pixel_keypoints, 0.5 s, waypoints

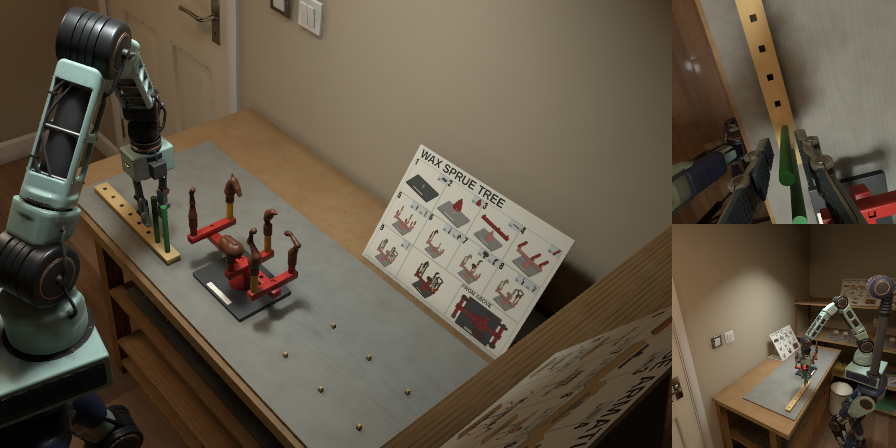R -409 -23 1640, -7 77 63, 75 -38 54, 30. Base. Camera 1164, 8 -77 -63

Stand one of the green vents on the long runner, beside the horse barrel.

R314418500315486505322480495 B500500500
